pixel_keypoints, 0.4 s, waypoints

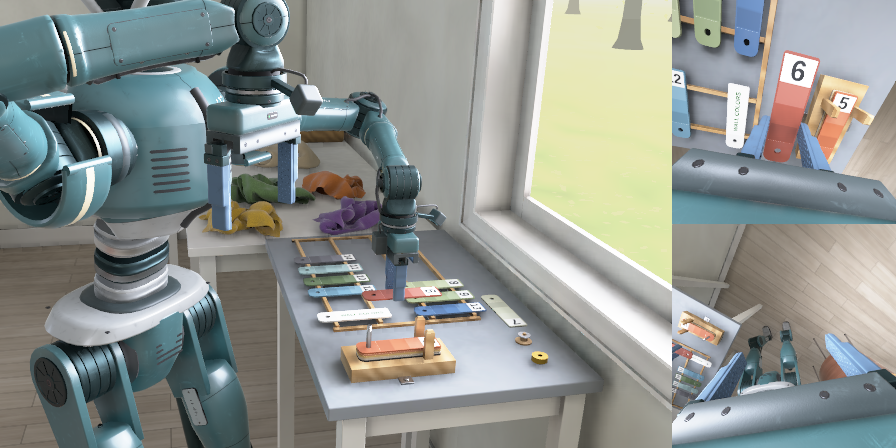R -92 -22 836, -2 94 33, -53 27 -81, 110. L 111 123 1366, -2 94 33, 21 32 -92, 39. Base. Camera 668, 3 -94 -33

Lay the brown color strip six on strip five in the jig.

R418315500 L559527434560632437551612435 B500500500
